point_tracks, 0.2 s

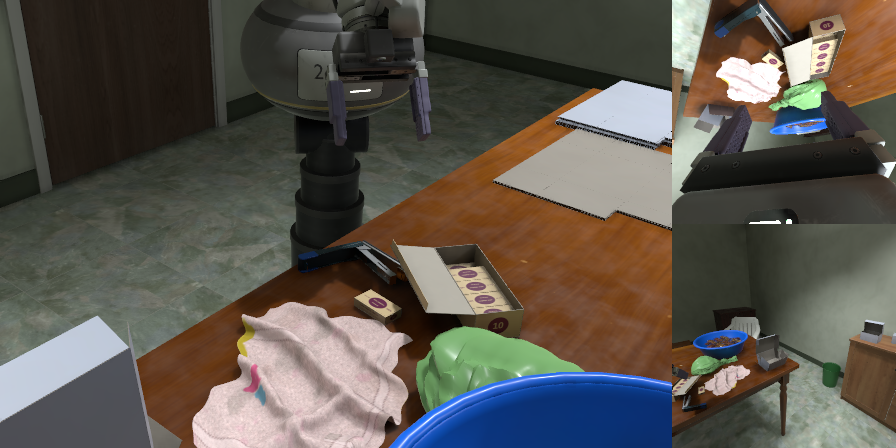R 57 -114 936, 10 98 -19, 98 -7 17, 94. Camera 539, 2 -88 -48
0: (370.4, 39.5, 0.959)
1: (335.7, 132.3, 0.927)
2: (425.5, 127.8, 0.946)

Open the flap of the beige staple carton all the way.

0: (370.5, 33.1, 0.962)
1: (335.7, 125.8, 0.931)
2: (425.1, 121.5, 0.950)
